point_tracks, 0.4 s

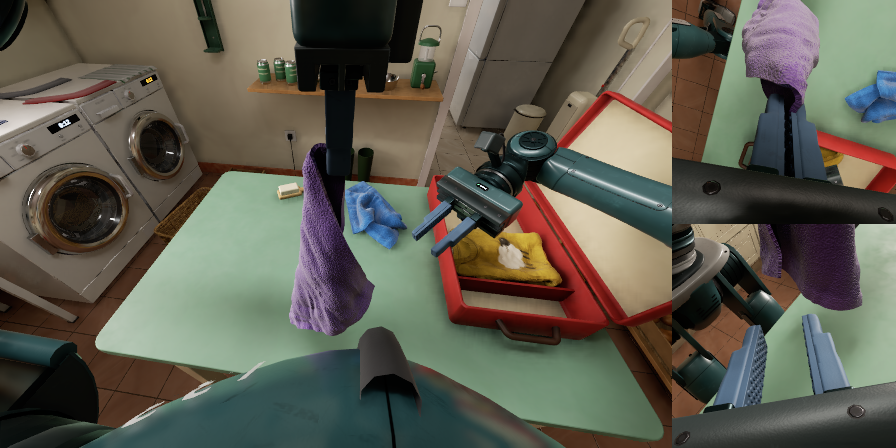R 142 24 385, -77 64 -7, -55 -60 58, 28. L 2 -60 226, -1 69 72, 0 -72 69, 3. Base. Head 9 46. Camera 508, 0 -70 -72
0: (485.2, 189.9, 0.394)
1: (440.7, 249.4, 0.371)
2: (416.6, 229.4, 0.399)
10: (341.5, -35.1, 0.139)
11: (337.6, 149.9, 0.234)
12: (337.7, 163.5, 0.218)
base: (0.000, 0.000, 0.000)
head: (0.149, 0.800)

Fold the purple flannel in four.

0: (449.0, 194.0, 0.399)
1: (415.6, 259.1, 0.364)
2: (389.0, 240.7, 0.388)
10: (342.0, -35.5, 0.139)
11: (338.0, 150.4, 0.233)
12: (338.1, 162.6, 0.219)
